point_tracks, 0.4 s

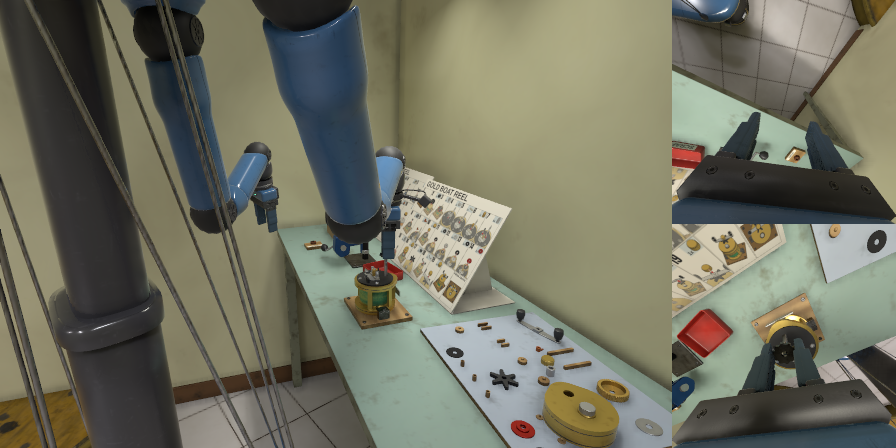R 130 68 1000, 3 95 30, -3 30 -95, 29. L -217 0 1254, 5 90 43, -60 -32 74, 64. Base. Camera 527, -3 -96 -30
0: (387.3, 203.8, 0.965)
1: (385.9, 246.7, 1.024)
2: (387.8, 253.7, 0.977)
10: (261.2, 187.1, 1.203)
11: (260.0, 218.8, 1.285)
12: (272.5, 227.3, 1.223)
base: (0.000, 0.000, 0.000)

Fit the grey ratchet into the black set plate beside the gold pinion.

0: (387.4, 207.5, 0.968)
1: (386.1, 250.5, 1.024)
2: (387.8, 256.9, 0.982)
10: (261.2, 187.1, 1.202)
11: (260.0, 218.8, 1.285)
12: (272.6, 227.3, 1.223)
